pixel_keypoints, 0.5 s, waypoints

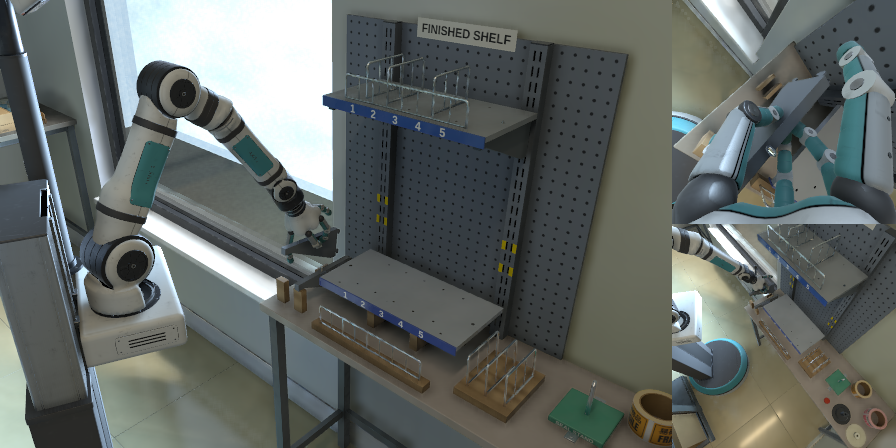R -54 43 1717, 34 56 75, 73 34 -59, 11, tips 0 -15 146, 89 -29 145, 7 11 145, -6 11 146, -89 -29 145. Base. Camera 988, 0 -89 -46

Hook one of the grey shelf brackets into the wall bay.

R495464426502505428509510431t500528480i501500500m495479487r506476485l499500500
